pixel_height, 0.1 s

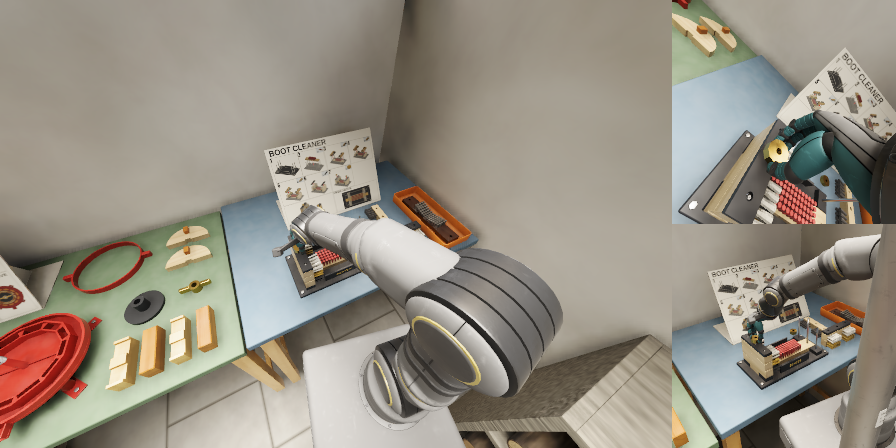R -103 517 387, -3 100 -3, -36 2 93, 22, tips 11 22 104, 21 57 106, 5 55 105. Base. Camera 658, 0 74 68, 100 0 0

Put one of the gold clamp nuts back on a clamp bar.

R299246141501553499485t505517495i497486496m500492497 B500500500
